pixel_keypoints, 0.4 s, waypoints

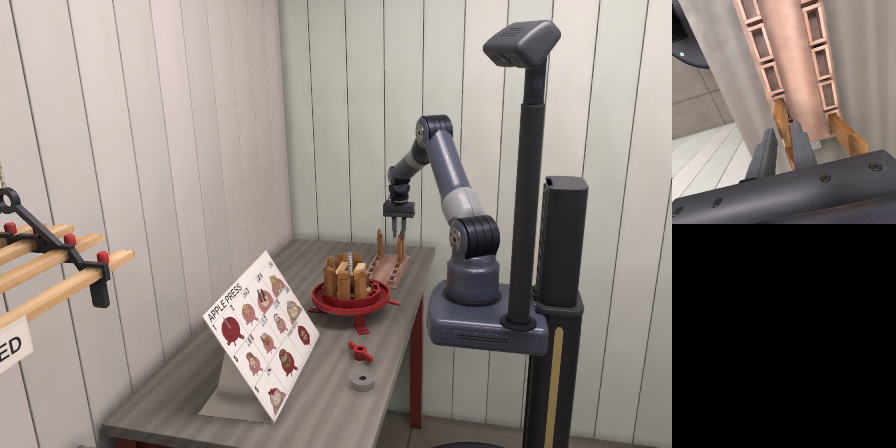R 232 38 2108, 3 95 31, -96 -6 26, 20. Base. Camera 817, -3 -95 -31

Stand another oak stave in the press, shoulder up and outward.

R562471501567518501556518501 B500500500
